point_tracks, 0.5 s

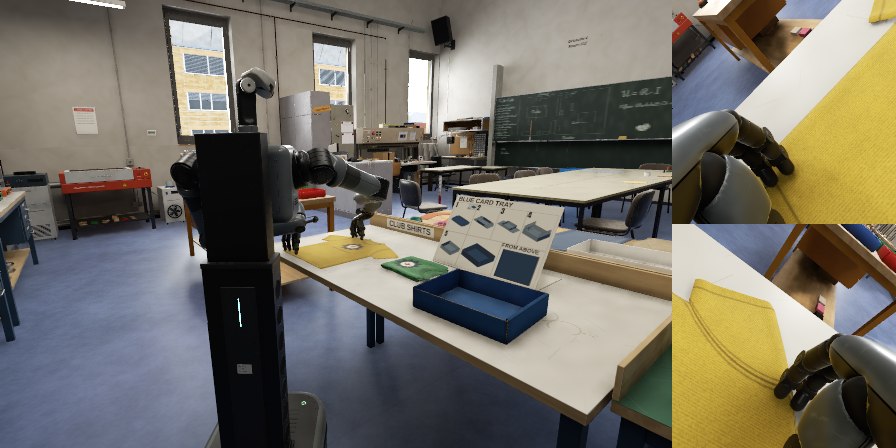R 114 63 1876, 1 98 21, -52 -18 84, 46, tips 16 15 123, 26 78 124, 6 78 124, -15 79 121. L -192 116 1663, 1 97 22, 40 20 -89, 47, tips 17 -15 123, 26 -78 125, 6 -79 125, -15 -78 121. Base. Camera 1292, -2 -98 -22
0: (357.3, 212.3, 1.850)
1: (360.8, 236.4, 1.848)
2: (353.5, 233.8, 1.904)
3: (0.016, 0.015, 0.123)
4: (0.026, 0.078, 0.124)
5: (0.006, 0.078, 0.124)
6: (-0.015, 0.079, 0.121)
10: (292.2, 222.8, 1.636)
11: (295.3, 250.2, 1.633)
12: (291.0, 246.4, 1.692)
13: (0.017, -0.015, 0.123)
14: (0.026, -0.078, 0.125)
15: (0.006, -0.079, 0.125)
16: (-0.015, -0.078, 0.121)
base: (0.000, 0.000, 0.000)

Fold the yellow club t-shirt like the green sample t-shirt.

0: (357.1, 213.5, 1.852)
1: (360.6, 237.6, 1.849)
2: (353.3, 235.0, 1.905)
4: (0.027, 0.079, 0.124)
6: (-0.016, 0.079, 0.121)
10: (292.3, 224.3, 1.638)
11: (295.5, 251.7, 1.635)
12: (291.2, 247.8, 1.694)
13: (0.017, -0.015, 0.124)
15: (0.006, -0.078, 0.125)
16: (-0.016, -0.078, 0.121)
